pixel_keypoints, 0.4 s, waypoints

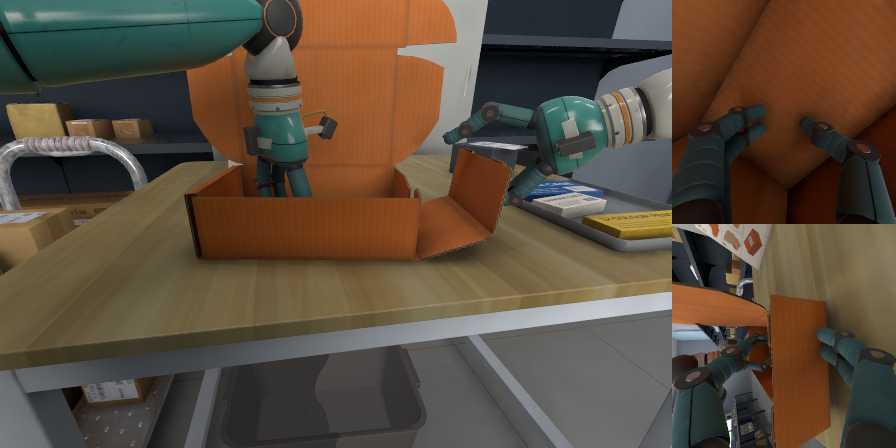R 180 -81 427, -81 22 55, 45 83 34, 74, tips 0 -45 146, 12 44 146, -12 49 146. L -66 -6 432, 2 87 50, 57 40 -72, 36, tips 0 26 143, 12 -28 146, -12 -28 146. Base. Head -6 22. Camera 176, 0 -93 -37

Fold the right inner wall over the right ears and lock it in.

R698327473586309455598409462t500500500i500500500m500493501 L443379514462518510442490519t500506504i500499500m500499500 B500500500
